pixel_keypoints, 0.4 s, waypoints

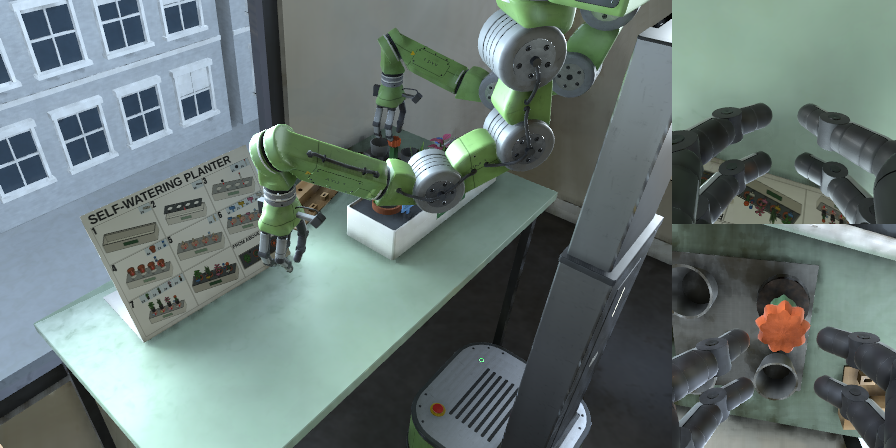R 155 -271 1624, 1 79 61, -47 54 -70, 42, tips 18 -29 146, 18 29 146, -18 28 146, -18 -29 146. L -103 70 1125, 1 79 61, -45 55 -71, 16, tips 19 16 147, 18 -16 146, -18 -16 147, -18 16 146. Base. Camera 1744, 0 -79 -61

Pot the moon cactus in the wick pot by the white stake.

R553332522556378523546395520t500498500i500502501m500503501r500498501 L445479500443559498454542502t500500499i500500500m500500500r500500500 B500500500
